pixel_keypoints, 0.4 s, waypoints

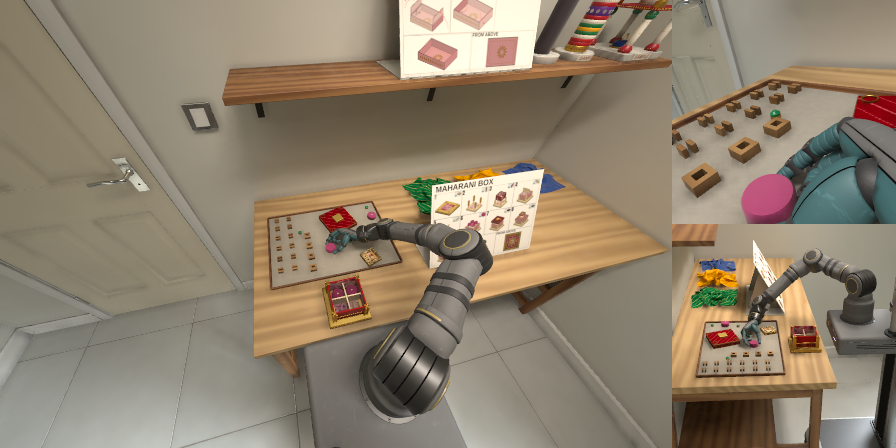R -17 87 852, -67 73 11, -58 -61 54, 24, tips 13 14 104, 13 64 105, 5 36 63. Base. Camera 715, 0 -67 -75

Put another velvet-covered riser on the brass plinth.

R516497496497535503492529492t500504500i500495500m500500499 B500500500
